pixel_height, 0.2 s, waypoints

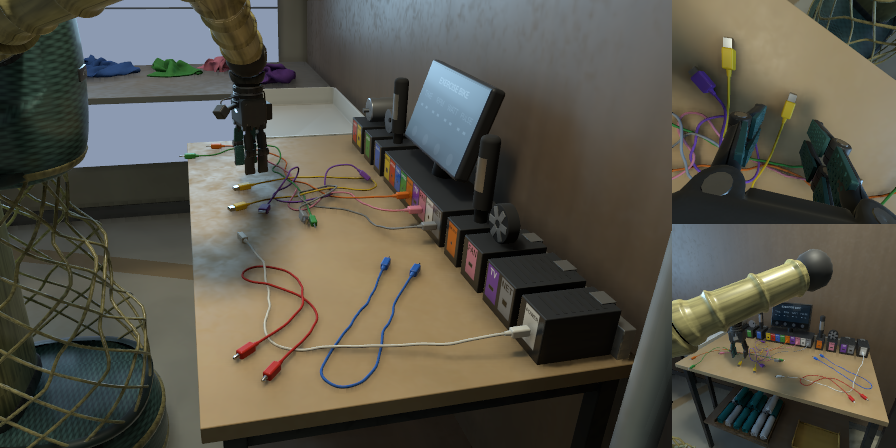R -181 458 1282, 0 100 0, -46 0 89, 56. Base. Camera 523, 1 43 90, 100 -2 0

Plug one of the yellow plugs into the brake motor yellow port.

R250163059501501498472 B500500500
